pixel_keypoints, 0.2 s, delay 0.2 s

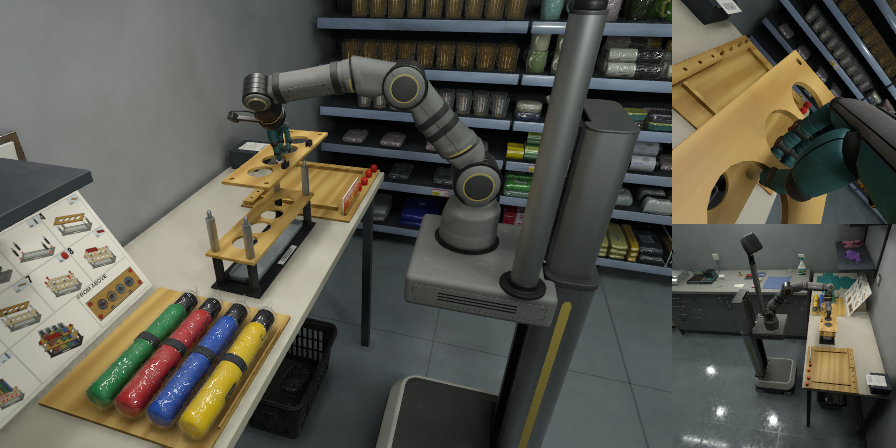R -141 -179 1157, 3 85 52, 32 -51 80, 7, tips 13 28 104, 18 47 106, 4 47 105. Base. Camera 1524, -2 -86 -51

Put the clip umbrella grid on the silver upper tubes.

R420349435423424441428419437t501511497i500493498m500496498
